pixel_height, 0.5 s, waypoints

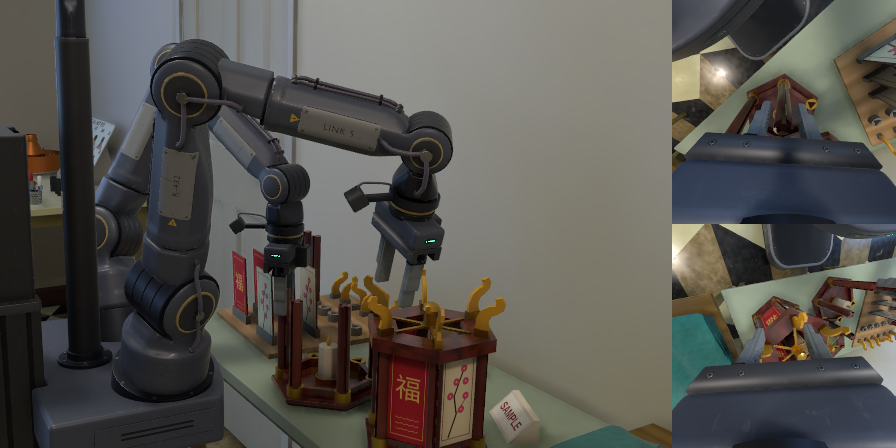R 91 350 1158, -13 96 26, -45 -29 84, 56. L -83 485 1472, 0 100 0, 21 0 98, 37. Base. Camera 642, 1 22 98, 100 -2 0

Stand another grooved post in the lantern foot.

R393285292 L287260230500502499507 B500500500
